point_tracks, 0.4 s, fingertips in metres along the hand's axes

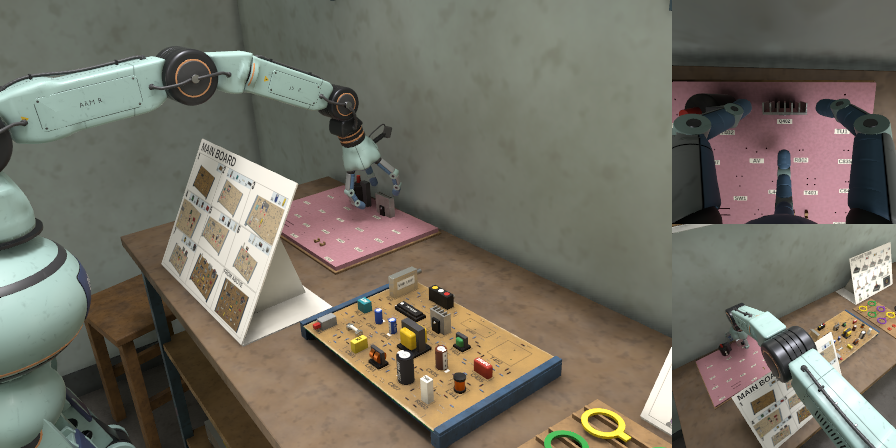R 97 -77 1512, 38 75 54, 9 55 -83, 82, tips 0 -49 147, 42 24 146, -42 25 147. Base. Camera 626, -9 -91 -40
0: (357.4, 150.0, 1.447)
1: (372.6, 180.2, 1.555)
2: (378.7, 201.8, 1.470)
3 thumb: (0.000, -0.049, 0.147)
4 index: (0.042, 0.024, 0.146)
5 middle: (-0.042, 0.025, 0.147)
base: (0.000, 0.000, 0.000)

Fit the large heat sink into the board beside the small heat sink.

0: (359.0, 158.2, 1.455)
1: (374.2, 189.9, 1.554)
2: (379.1, 207.8, 1.485)
3 thumb: (0.000, -0.040, 0.146)
4 index: (0.033, 0.019, 0.146)
5 middle: (-0.033, 0.019, 0.146)
